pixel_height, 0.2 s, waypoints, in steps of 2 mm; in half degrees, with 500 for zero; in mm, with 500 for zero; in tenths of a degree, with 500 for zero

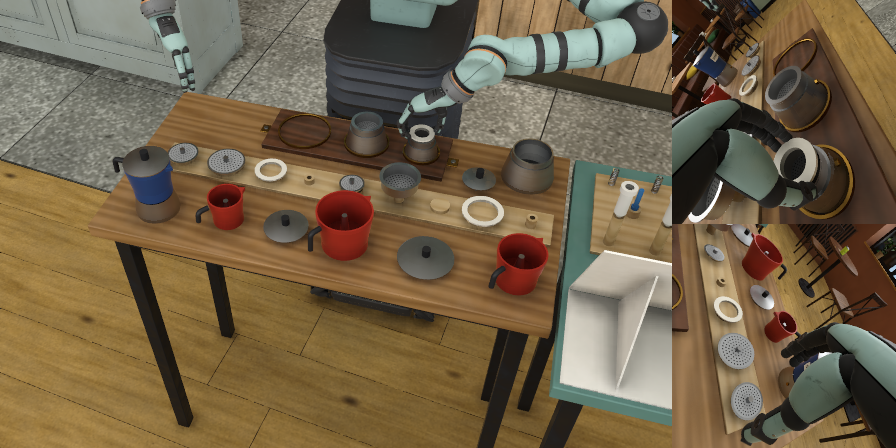R -306 816 1179, 0 100 -1, 40 -1 -92, 74, tips 13 -4 105, 18 83 105, 3 82 105. L 160 919 1126, -2 100 6, 100 2 6, 45, tips 14 -10 104, 18 -67 105, 3 -68 105. Base. Camera 1788, -1 73 69, 100 1 0

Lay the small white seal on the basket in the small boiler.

R182073486500500500499t500500500i500499500m500500500 L421131433500500500485t500497500i500502500m501501500 B500500500
